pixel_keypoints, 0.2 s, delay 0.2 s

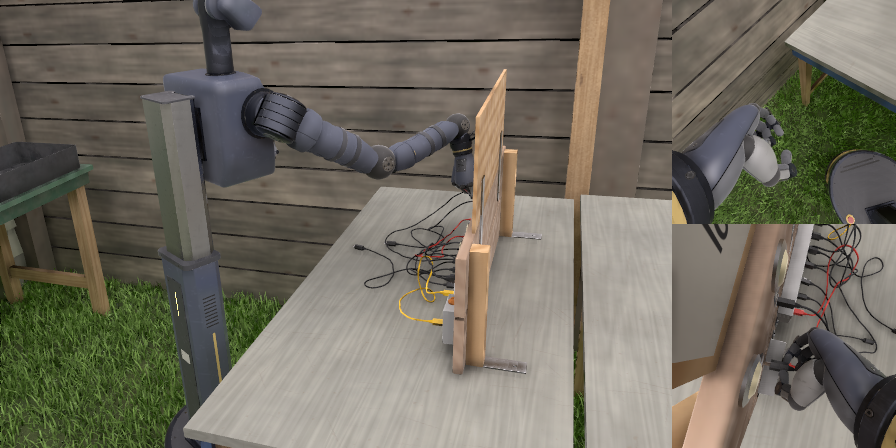R 446 -95 1943, 58 58 57, -38 82 -44, 2, tips 16 34 106, 19 57 109, 6 45 63, -10 43 56, -22 42 50. L -249 -220 2238, 6 100 -5, -67 1 -74, 14, tips 17 -27 106, 17 -67 107, 7 -43 74, -10 -40 66, -21 -39 60. Base. Camera 828, -5 -92 -38

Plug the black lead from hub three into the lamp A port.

R629416498649449497647454499t502510495i502487492m500500500r500500500l501499500 L427356500424405498434406502t500500500i500500500m500500500r500500500l501500499 B500500500
